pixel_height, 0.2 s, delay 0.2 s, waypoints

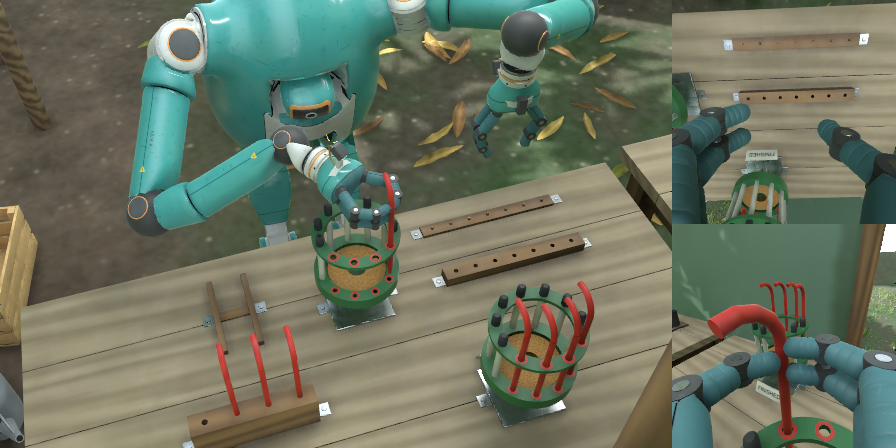R 59 976 860, 76 8 -65, -65 1 -76, 3, tips 0 -11 129, 12 8 131, -12 9 131. L 269 981 1027, 0 100 0, 98 0 20, 56, tips 0 37 146, 12 -36 146, -12 -36 147. Base. Camera 1273, -3 76 65, 100 4 0

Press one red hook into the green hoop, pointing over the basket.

R392221273500500500497t500521484i500483488m500480484 L505142292501500500501t500500500i500500500m500500500 B500500500
